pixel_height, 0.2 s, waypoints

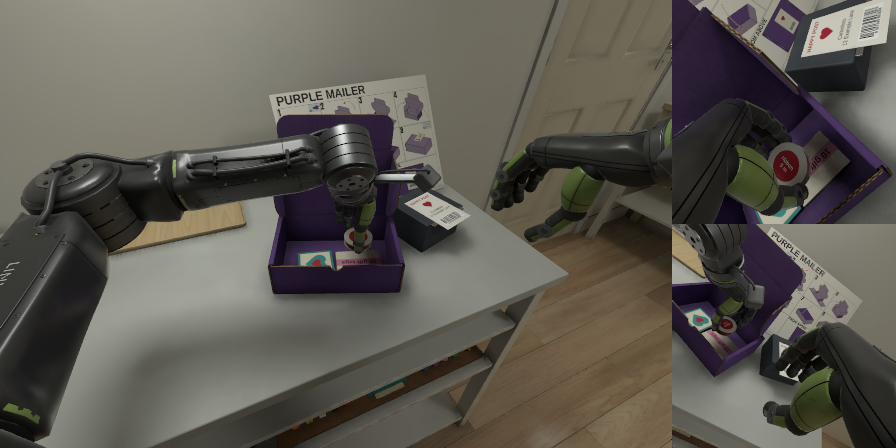R 220 224 309, -16 97 19, -40 -24 88, 36, tips 15 21 125, 21 72 126, 4 72 125, -13 72 122, -28 75 109. L 45 369 448, -1 100 -3, -19 -3 -98, 46, tips 16 -14 125, 21 -74 126, 4 -75 126, -13 -67 122, -28 -69 110. Base. Head 13 37. Camera 458, 0 61 79, 100 0 0

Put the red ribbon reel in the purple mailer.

R518214235500500500501t500500500m500500500r500500500l500500500 L359242064500500500485t500488499i499508499m501504498r500500500l500500500 B500500500 E500500
